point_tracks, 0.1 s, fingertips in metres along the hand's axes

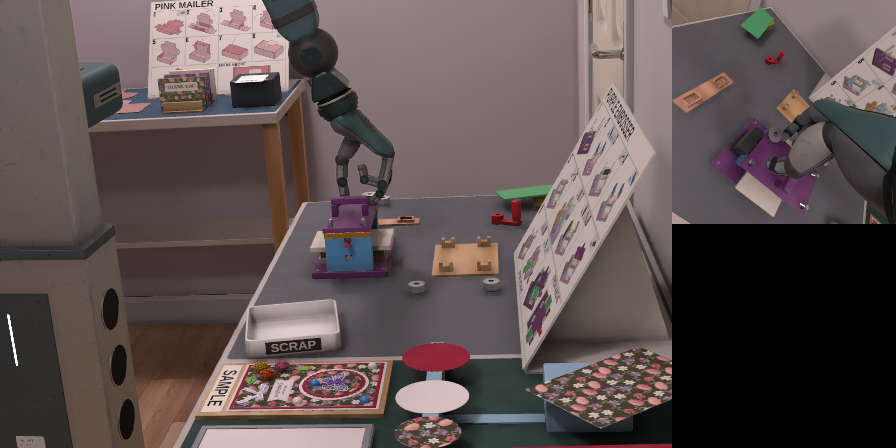R 38 -48 1776, -19 93 31, 98 21 -2, 18, tips 15 24 124, 15 71 126, 6 43 74. Base. Camera 591, -8 -95 -30
0: (374.2, 120.3, 1.738)
1: (347.1, 190.3, 1.776)
2: (370.3, 195.3, 1.776)
3 thumb: (0.015, 0.024, 0.124)
4 index: (0.015, 0.071, 0.126)
5 middle: (0.006, 0.043, 0.074)
base: (0.000, 0.000, 0.000)

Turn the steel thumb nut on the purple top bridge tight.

0: (365.1, 120.8, 1.741)
1: (338.7, 190.9, 1.779)
2: (360.8, 195.6, 1.778)
3 thumb: (0.015, 0.025, 0.124)
4 index: (0.015, 0.068, 0.126)
5 middle: (0.006, 0.044, 0.074)
